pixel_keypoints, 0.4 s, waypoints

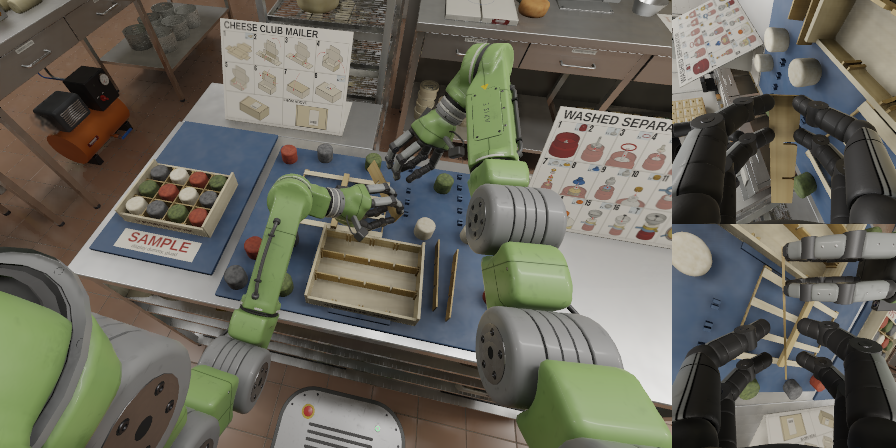R 150 -122 712, -47 62 63, -82 -6 -56, 24, tips 18 -20 147, 18 20 146, -18 20 147, -18 -20 146. L 125 -33 712, 83 6 56, -47 61 64, 16, tips 18 15 146, 18 -17 146, -18 -17 146, -18 18 146. Base. Head 12 56. Camera 707, 0 -56 -83

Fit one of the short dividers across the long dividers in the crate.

R584383546557441539546439546t500500499i500500500m500500500r500500500 L511470500551481493556473507t500492497i500512496m500513495r500487495 B500500500 E501500
